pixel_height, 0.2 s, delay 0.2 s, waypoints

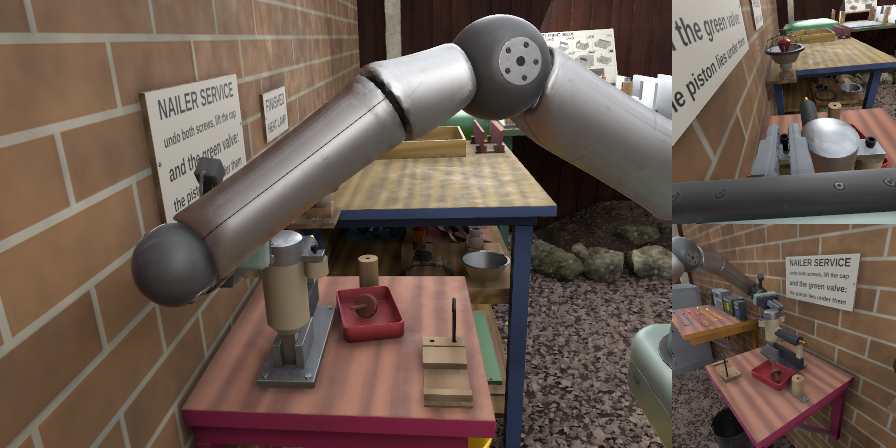R -134 238 676, 11 24 96, 99 0 -12, 9. Camera 441, -2 32 95, 100 6 0

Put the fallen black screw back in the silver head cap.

R246238200500500500498
